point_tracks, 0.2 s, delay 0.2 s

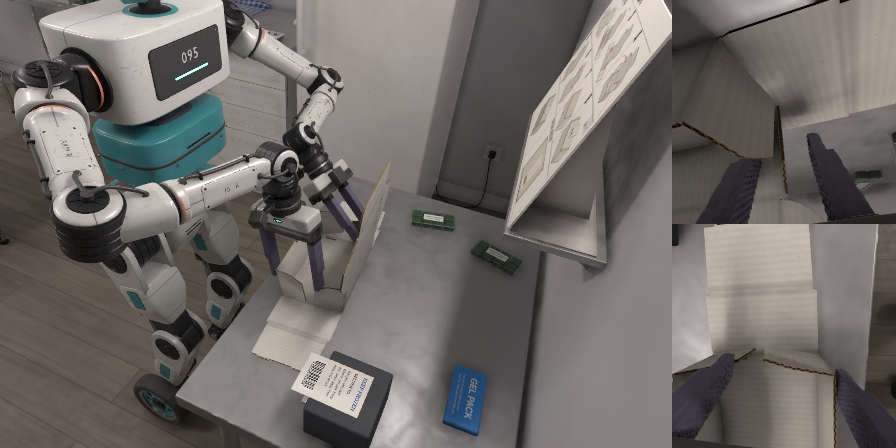R -80 105 919, 9 82 57, -85 -24 47, 97. L 61 15 1076, 56 81 17, 52 -50 69, 46. Base. Camera 741, 5 -77 -64
0: (287.1, 226.7, 0.851)
1: (319.6, 283.2, 0.892)
2: (273.3, 266.4, 0.947)
10: (332.4, 188.1, 1.056)
11: (367.2, 222.5, 1.099)
12: (353.9, 236.7, 1.053)
base: (0.000, 0.000, 0.000)

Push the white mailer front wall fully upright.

0: (287.5, 228.0, 0.851)
1: (319.3, 284.5, 0.893)
2: (273.1, 267.1, 0.947)
10: (343.1, 180.6, 1.011)
11: (354.3, 217.0, 1.101)
12: (344.7, 231.3, 1.058)
